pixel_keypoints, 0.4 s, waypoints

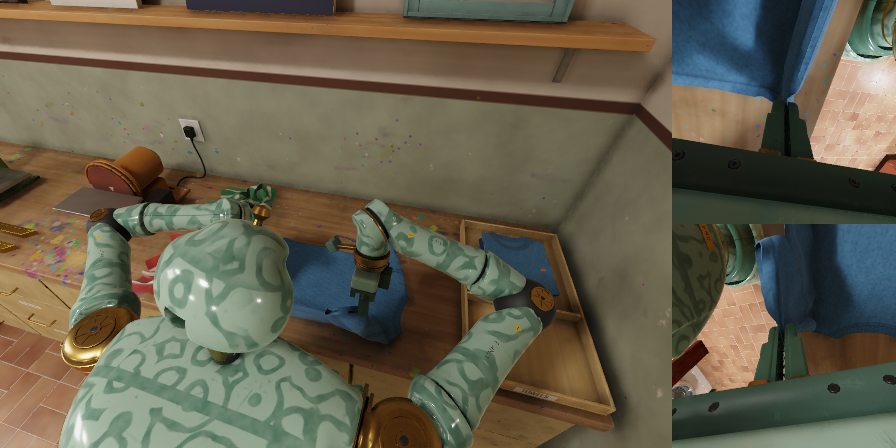R 59 182 672, -7 87 48, 28 -44 85, 4. L -242 159 814, -4 84 55, -29 52 -81, 2. Base. Camera 738, -1 -73 -68

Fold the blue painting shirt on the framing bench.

R538538539530608542533595547 L405528518409584520412579512 B500500500
